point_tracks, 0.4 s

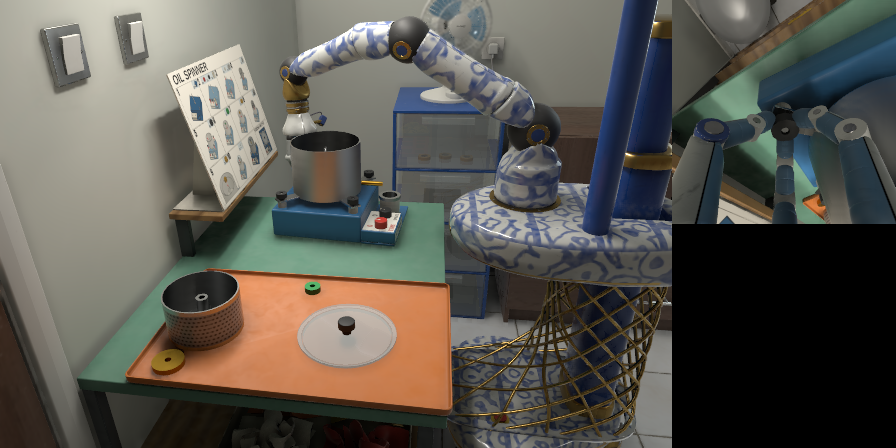R -87 -148 1411, 8 94 32, 33 28 -90, 18, tips 0 -18 145, 17 8 146, -12 8 146. Base. Camera 594, -4 -90 -44
0: (298.3, 122.7, 1.373)
1: (300.8, 166.4, 1.429)
2: (304.7, 169.0, 1.394)
3: (0.000, -0.018, 0.145)
4: (0.017, 0.008, 0.146)
5: (-0.012, 0.008, 0.146)
base: (0.000, 0.000, 0.000)

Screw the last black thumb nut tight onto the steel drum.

0: (300.7, 122.3, 1.373)
1: (303.4, 165.6, 1.433)
2: (304.0, 169.3, 1.389)
3: (0.000, 0.013, 0.125)
4: (-0.022, -0.010, 0.114)
5: (0.022, -0.014, 0.113)
